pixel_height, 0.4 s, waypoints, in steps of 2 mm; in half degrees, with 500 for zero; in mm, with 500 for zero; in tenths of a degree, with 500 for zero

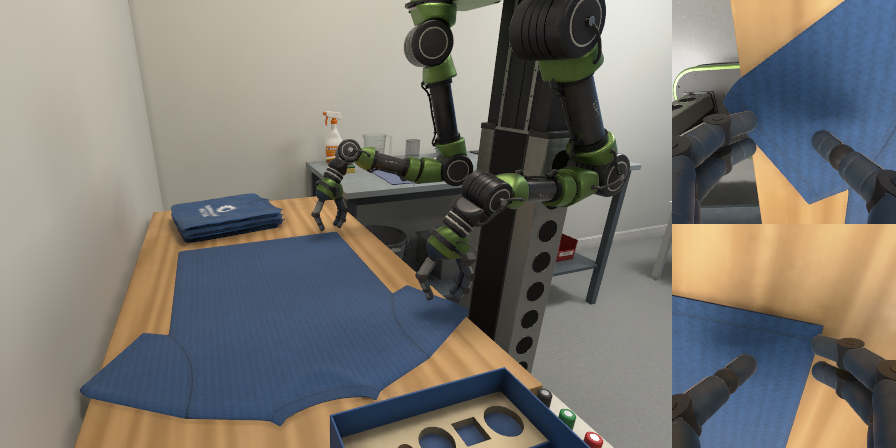R -21 439 1165, 0 100 0, 81 0 58, 42, tips 0 -30 145, 12 29 147, -12 29 147. L 234 439 739, 0 100 0, -98 0 -18, 42, tips 0 30 146, 12 -29 146, -12 -29 146. Base. Camera 1284, 0 35 94, 100 0 0

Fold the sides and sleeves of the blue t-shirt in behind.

R329231409500500500501t500499500i500500500m500500500 L441302409500500500501t500500500i500500500m500500500 B500500500
